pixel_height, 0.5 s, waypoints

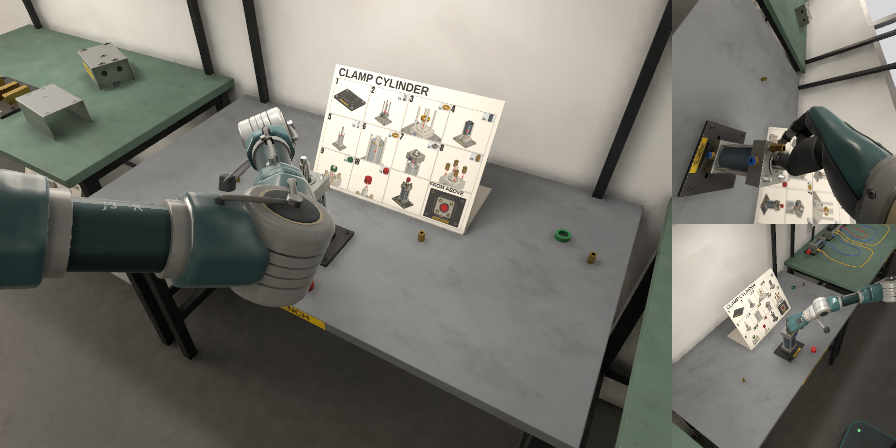R -127 575 788, 39 87 29, -57 -2 82, 1, tips 15 35 124, 16 58 125, 7 45 63, -10 43 56, -22 42 51. Base. Camera 771, -4 67 74, 100 6 0

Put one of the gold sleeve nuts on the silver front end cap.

R289172196501587499499t502510497i501490497m500500500r500499500l501499501 B500500500
